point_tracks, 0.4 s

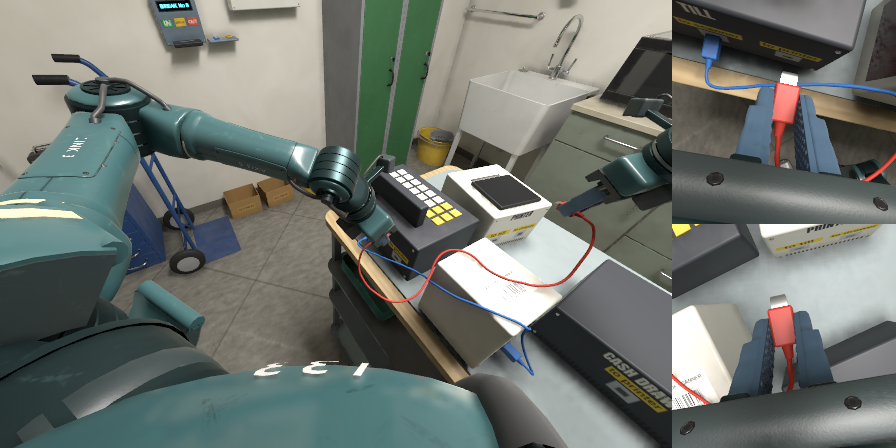R 405 -29 434, -11 40 91, 96 -21 20, 17. L 87 23 515, 42 43 80, 52 60 -61, 17. Base. Head 30 45. Camera 540, 0 -71 -71
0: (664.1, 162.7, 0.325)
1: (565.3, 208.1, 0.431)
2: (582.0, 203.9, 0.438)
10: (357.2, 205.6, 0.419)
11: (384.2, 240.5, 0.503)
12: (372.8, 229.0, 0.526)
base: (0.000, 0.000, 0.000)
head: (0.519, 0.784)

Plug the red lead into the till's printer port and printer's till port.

0: (664.4, 162.3, 0.325)
1: (567.4, 207.5, 0.431)
2: (580.5, 204.2, 0.437)
10: (360.6, 227.2, 0.460)
11: (385.2, 255.0, 0.545)
12: (377.2, 246.0, 0.563)
